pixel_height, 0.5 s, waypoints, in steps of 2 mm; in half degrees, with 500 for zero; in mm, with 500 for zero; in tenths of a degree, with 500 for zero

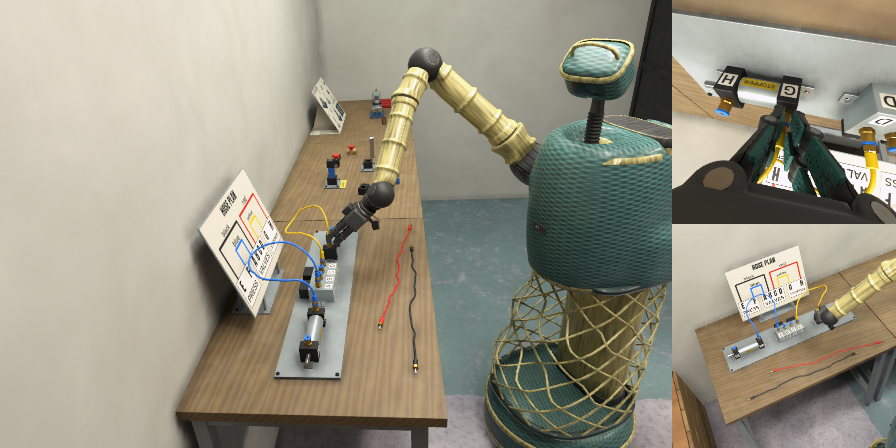R -65 813 1461, -68 71 19, -27 -1 -96, 11. Base. Camera 1793, -4 46 89, 100 8 0

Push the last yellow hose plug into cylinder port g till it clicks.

R335235489500500498489 B500500500
